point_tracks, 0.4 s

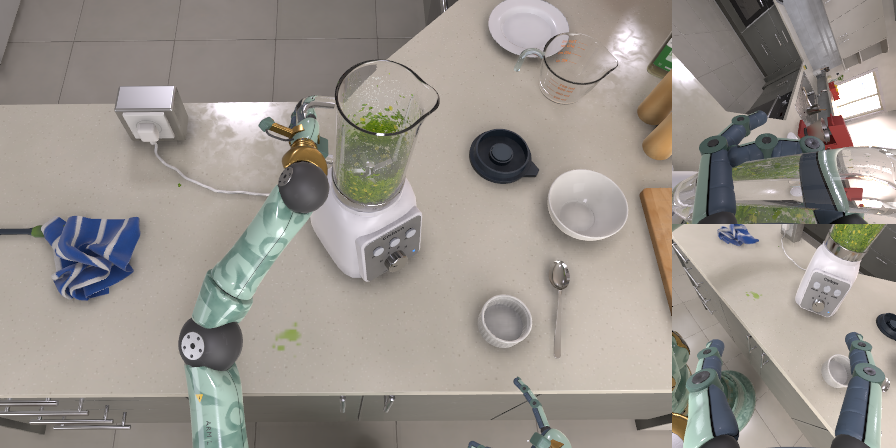R 206 242 723, -59 -36 73, 61 -78 11, 83, tips 0 -50 96, 0 49 97. L -47 -183 852, -3 -79 62, 55 -53 -65, 0, tips 0 -22 62, 0 -17 96. Camera 1041, -1 -43 -90
0: (582.4, 478.8, 0.636)
1: (473.3, 447.8, 0.718)
2: (520.5, 381.0, 0.729)
3: (0.000, -0.050, 0.096)
4: (0.000, 0.049, 0.097)
10: (303.0, 158.0, 0.778)
11: (307.1, 96.0, 0.846)
12: (300.3, 104.9, 0.859)
13: (0.000, -0.022, 0.062)
14: (0.000, -0.017, 0.096)

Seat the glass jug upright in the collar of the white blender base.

0: (582.4, 479.7, 0.635)
1: (473.3, 448.4, 0.717)
2: (520.6, 381.7, 0.728)
10: (297.2, 156.9, 0.779)
11: (302.6, 97.1, 0.849)
12: (296.5, 106.4, 0.863)
13: (0.000, -0.022, 0.049)
14: (0.000, -0.006, 0.095)
